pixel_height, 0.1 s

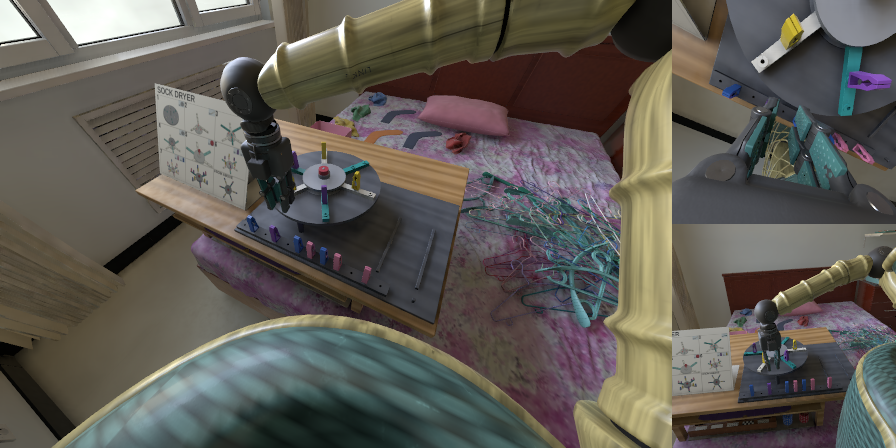R -131 363 388, 1 100 0, 96 -1 -28, 24. Camera 524, 0 76 65, 100 0 0

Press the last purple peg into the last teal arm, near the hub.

R270211129500515501500
